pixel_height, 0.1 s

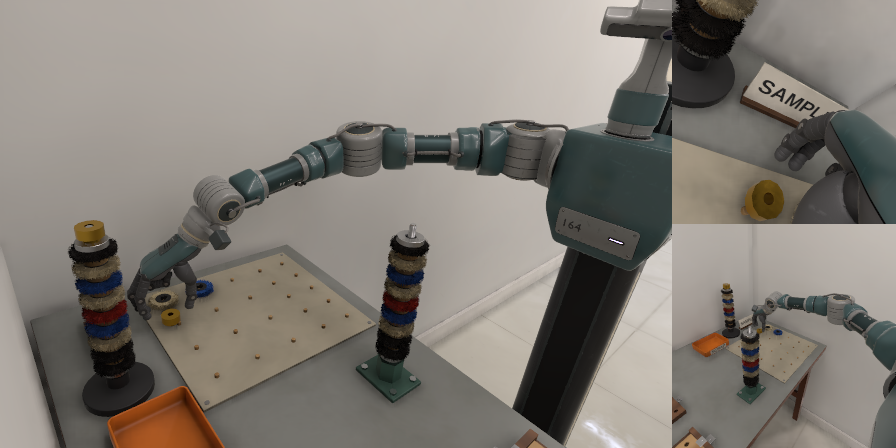R -274 496 648, 0 100 0, -91 0 -42, 58, tips 15 10 124, 24 83 126, 6 83 125, -10 40 66, -21 40 59. Base. Camera 535, 3 43 90, 100 -8 0

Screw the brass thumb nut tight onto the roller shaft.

R168310027500500500491t500504500i500495500m500495500r500500500l499500500 B500500500
